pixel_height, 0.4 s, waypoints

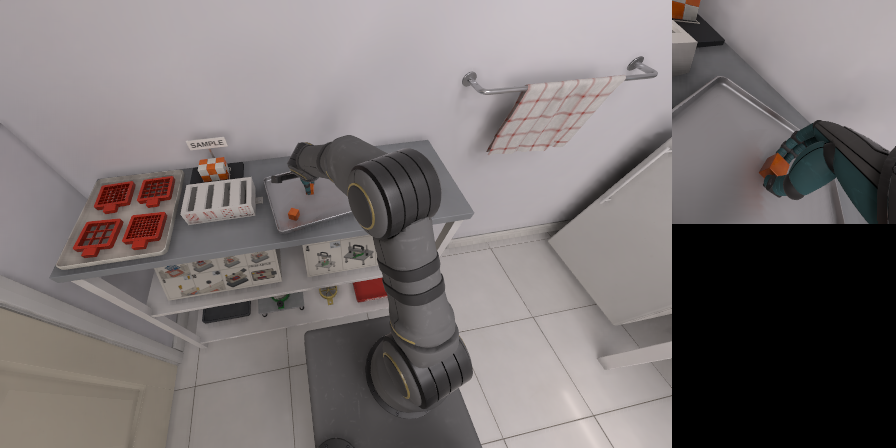R -80 570 556, 0 100 0, -1 0 100, 25, tips 13 20 104, 17 58 105, 4 58 105. Base. Camera 596, 0 81 59, 100 0 0

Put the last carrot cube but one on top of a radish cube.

R308186026499499500496t500501500i500495500m500497500 B500500500
